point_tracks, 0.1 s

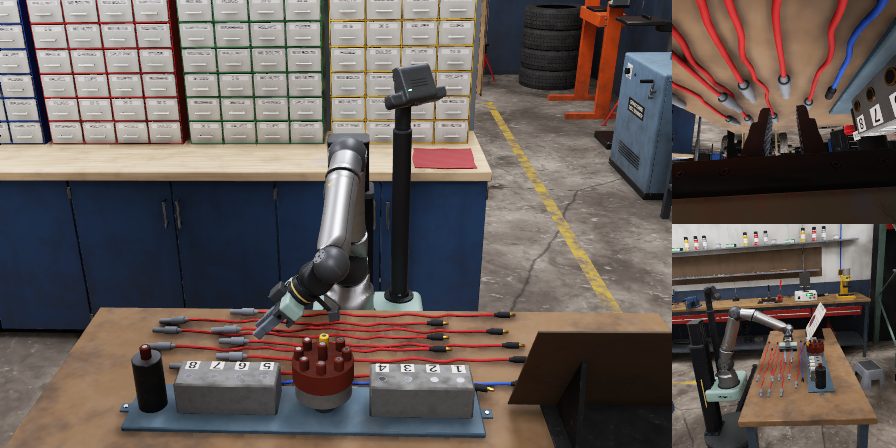R -164 230 1552, -69 65 32, -4 41 -91, 25. Base. Camera 917, -2 -91 -41
0: (297.0, 294.2, 1.514)
1: (261.4, 322.2, 1.573)
2: (258.5, 333.5, 1.531)
base: (0.000, 0.000, 0.000)

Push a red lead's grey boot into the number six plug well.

0: (296.2, 295.1, 1.514)
1: (260.7, 323.1, 1.574)
2: (257.8, 334.4, 1.532)
